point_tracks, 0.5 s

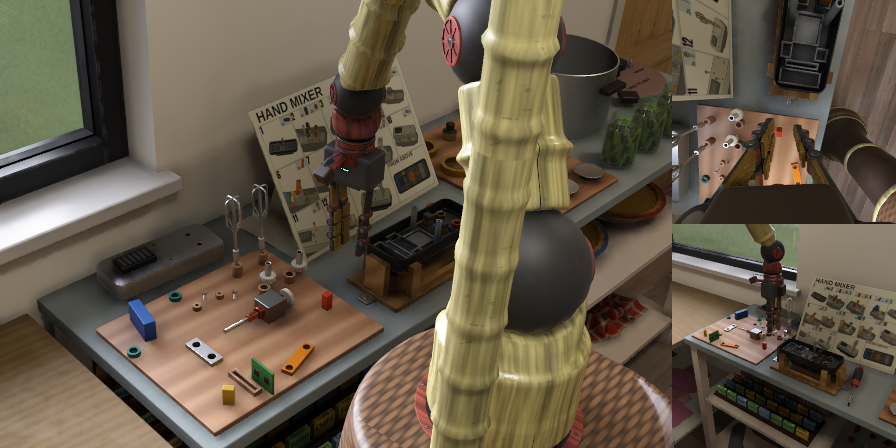R 24 27 1602, -3 83 55, 82 34 -46, 30. Base. Camera 1038, 5 -84 -55
0: (352.3, 178.2, 1.536)
1: (337.1, 233.7, 1.614)
2: (361.4, 243.9, 1.591)
base: (0.000, 0.000, 0.000)

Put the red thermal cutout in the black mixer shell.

0: (331.0, 208.8, 1.539)
1: (317.7, 261.9, 1.618)
2: (338.9, 274.4, 1.591)
